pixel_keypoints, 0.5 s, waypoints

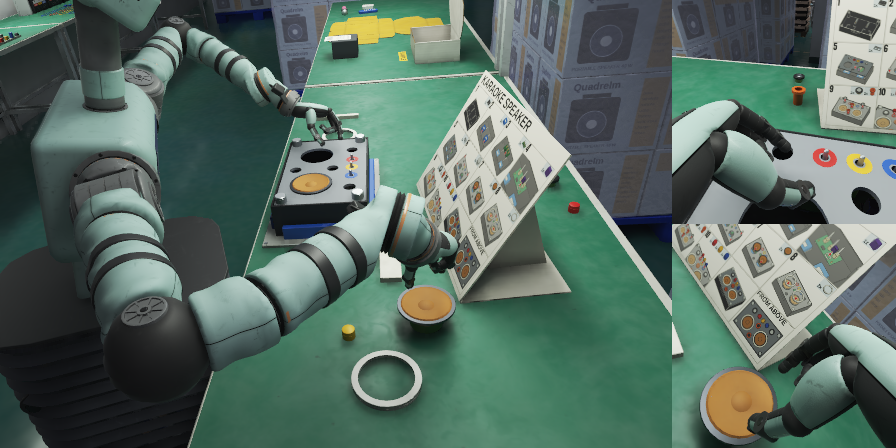R 138 76 768, -4 67 74, 88 -33 35, 31, tips 13 8 105, 13 67 105, 5 36 62. L -13 -203 1214, 41 90 -15, -87 34 -37, 22, tips 13 -15 105, 13 -63 106, 5 -36 62. Base. Camera 612, -9 -83 -54

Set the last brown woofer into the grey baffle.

R604601438578621493607617468t500508500i500496500m500500500 L498329408506407405521401400t501500500i499501500m500500501 B500500500
